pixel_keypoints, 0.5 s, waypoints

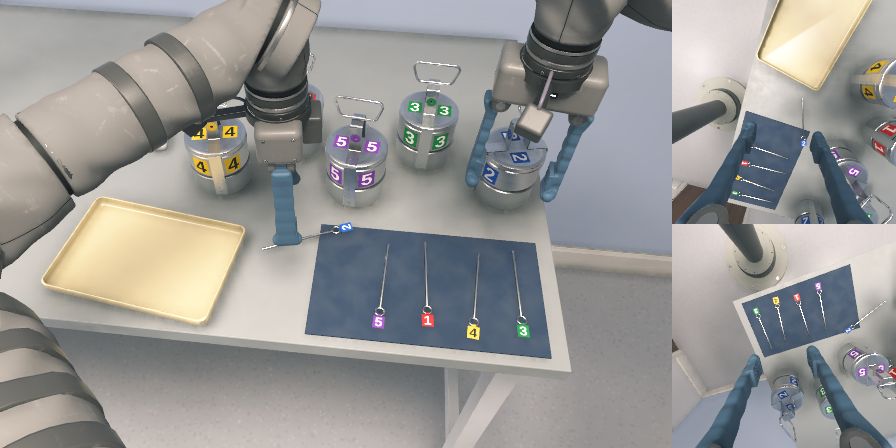R 206 -55 655, -1 62 78, -97 -21 15, 71. L -62 -25 703, -1 62 78, -6 -78 62, 84. Camera 1490, 1 -62 -79

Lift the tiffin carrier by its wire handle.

R722212556706368529677314567 L458375605459452565466490621
